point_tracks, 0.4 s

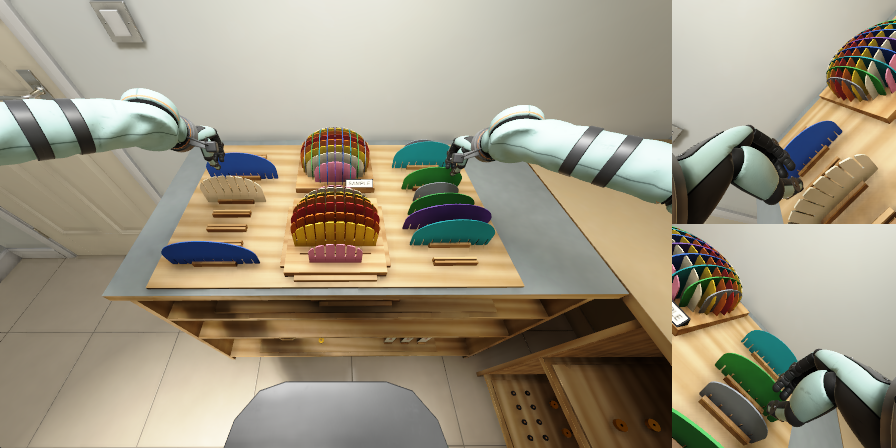R 289 -139 612, 0 52 85, 0 -85 52, 10, tips 12 27 104, 18 50 105, 3 49 106. L -282 -152 588, 0 53 85, 0 85 -53, 8, tips 13 -24 104, 17 -45 103, 5 -43 99. Base. Head 0 45. Camera 1369, 0 -62 -78
0: (473.9, 125.8, 0.510)
1: (452.1, 171.7, 0.604)
2: (449.1, 162.8, 0.620)
3: (0.012, 0.027, 0.104)
4: (0.018, 0.050, 0.105)
5: (0.003, 0.049, 0.106)
10: (193.0, 114.6, 0.486)
11: (216.2, 163.9, 0.581)
12: (219.1, 155.7, 0.596)
13: (0.013, -0.024, 0.104)
14: (0.017, -0.045, 0.103)
15: (0.005, -0.043, 0.099)
base: (0.000, 0.000, 0.000)
head: (0.001, 0.777)

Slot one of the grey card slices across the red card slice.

3: (0.012, 0.028, 0.104)
10: (200.7, 133.8, 0.514)
11: (221.3, 179.1, 0.607)
12: (224.7, 168.5, 0.626)
13: (0.013, -0.025, 0.104)
14: (0.018, -0.053, 0.106)
15: (0.004, -0.054, 0.105)
head: (-0.001, 0.776)
